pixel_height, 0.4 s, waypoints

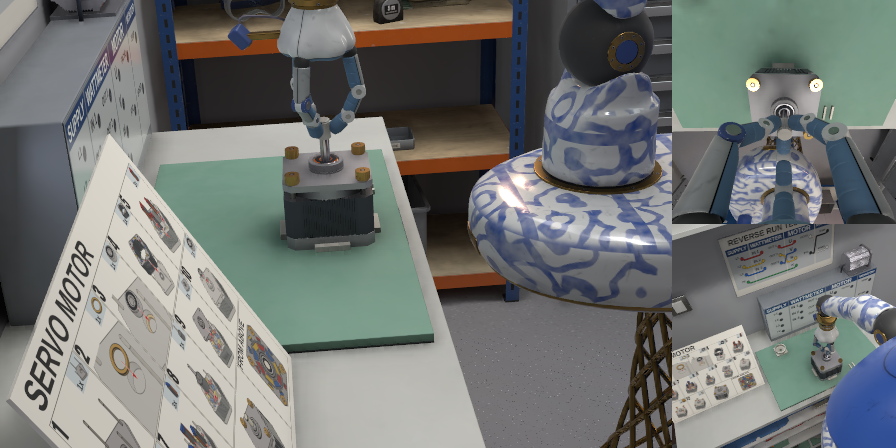R -40 425 1178, 0 100 2, 45 -1 89, 12, tips 0 -12 146, 12 7 146, -14 8 146. Base. Camera 583, -2 43 90, 100 5 0

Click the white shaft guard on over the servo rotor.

R320127152500500500488t500517490i480488486m521488486 B500500500
